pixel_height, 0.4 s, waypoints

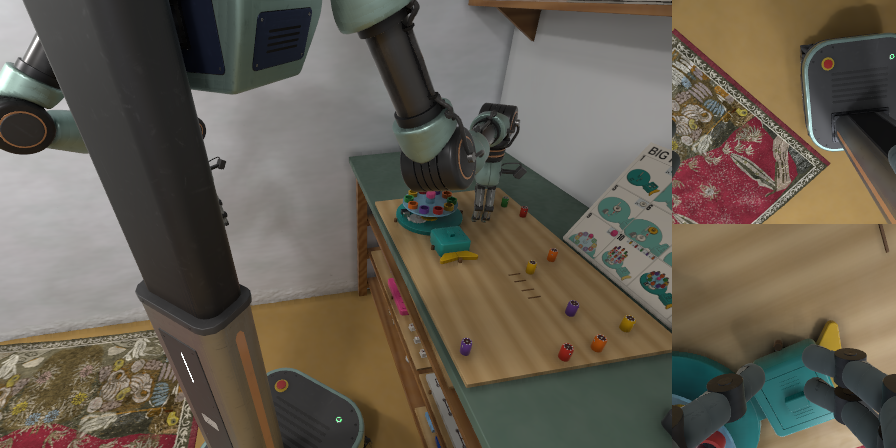R 341 488 790, 0 100 0, -22 0 -98, 23, tips 0 -21 145, 12 19 146, -12 20 147. L -374 498 864, 0 100 0, 75 0 -66, 126, tips 0 75 145, 12 -74 147, -12 -74 147. Base. Camera 608, -2 54 84, 100 4 0

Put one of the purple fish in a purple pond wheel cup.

R527247102500494500499t500500500i500500500m500500500 L208211110500500500500 B500500500
